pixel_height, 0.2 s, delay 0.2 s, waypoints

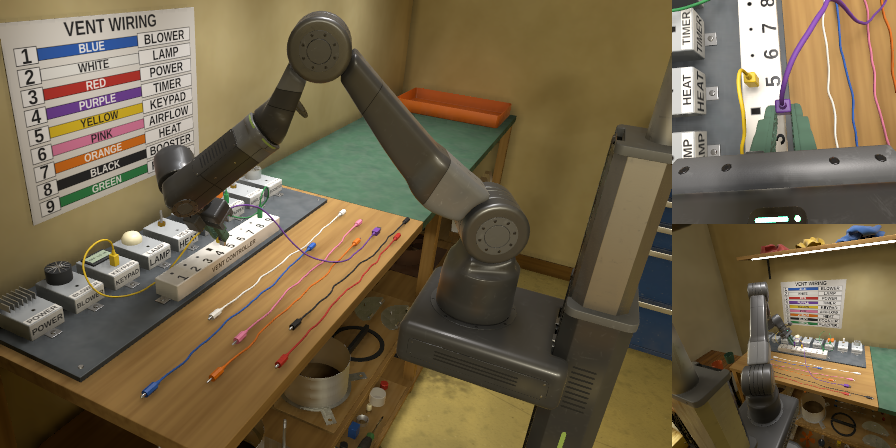R -215 584 1123, 25 83 49, 90 -1 -45, 15. Base. Camera 695, 3 43 90, 100 -7 0

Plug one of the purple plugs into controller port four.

R206234095504500499485 B500500500
